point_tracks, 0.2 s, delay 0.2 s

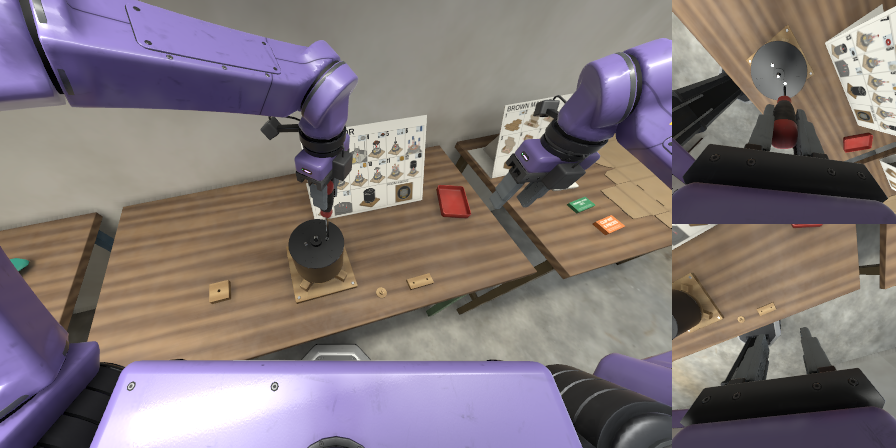R 340 -48 454, 0 55 84, 100 -6 4, 46. L -21 -56 467, -1 55 84, 49 -72 48, 29. Base. Head 0 57. Camera 718, 0 -54 -84
0: (560.6, 147.3, 0.354)
1: (494.3, 198.9, 0.453)
2: (527.2, 197.0, 0.456)
10: (322.2, 145.2, 0.367)
11: (330.5, 187.0, 0.479)
12: (317.9, 203.4, 0.456)
base: (0.000, 0.000, 0.000)
head: (0.002, 1.001)

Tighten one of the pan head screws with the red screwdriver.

0: (560.4, 147.3, 0.354)
1: (494.1, 198.8, 0.453)
2: (527.1, 197.0, 0.456)
10: (320.6, 151.3, 0.379)
11: (325.6, 195.3, 0.485)
12: (320.5, 201.9, 0.475)
head: (0.002, 0.999)
